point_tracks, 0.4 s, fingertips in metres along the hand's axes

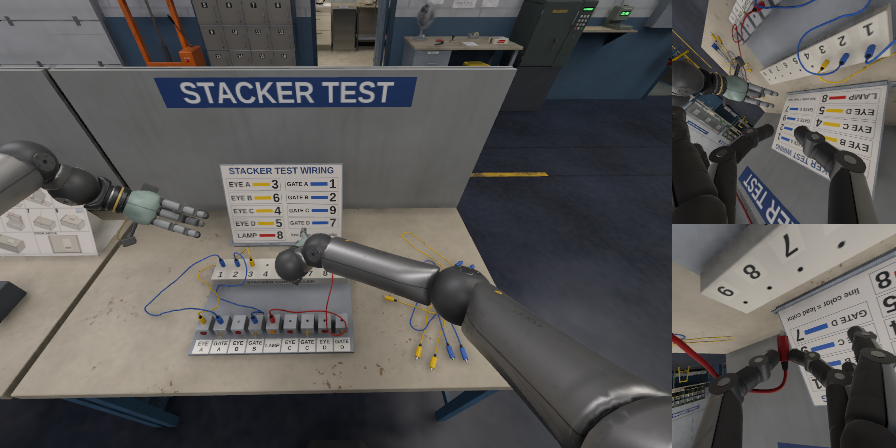R -42 72 817, 25 -8 97, -90 -40 19, 9, tips 0 -14 144, 23 78 145, 0 13 146, -23 78 145. L -363 -4 674, 72 31 62, -62 -9 78, 23, tips 0 21 145, 23 -102 129, 0 -19 147, -23 -99 133. Base. Head 0 45. Camera 790, 0 -70 -71
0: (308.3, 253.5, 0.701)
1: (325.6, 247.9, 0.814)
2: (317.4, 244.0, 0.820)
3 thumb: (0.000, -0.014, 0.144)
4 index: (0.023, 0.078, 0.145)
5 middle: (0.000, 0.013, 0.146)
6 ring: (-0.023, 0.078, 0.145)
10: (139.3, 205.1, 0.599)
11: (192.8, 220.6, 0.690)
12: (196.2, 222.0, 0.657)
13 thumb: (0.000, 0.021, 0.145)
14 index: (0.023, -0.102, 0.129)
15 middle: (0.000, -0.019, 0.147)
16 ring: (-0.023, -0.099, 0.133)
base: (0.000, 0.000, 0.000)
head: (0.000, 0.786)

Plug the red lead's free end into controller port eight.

0: (308.7, 261.1, 0.732)
1: (324.5, 253.1, 0.846)
2: (318.8, 251.5, 0.850)
3 thumb: (0.000, -0.007, 0.142)
5 middle: (0.000, 0.002, 0.142)
6 ring: (-0.023, 0.077, 0.145)
10: (139.4, 205.0, 0.599)
11: (192.9, 220.6, 0.690)
12: (196.4, 222.0, 0.657)
15 middle: (0.000, -0.020, 0.147)
16 ring: (-0.023, -0.102, 0.129)
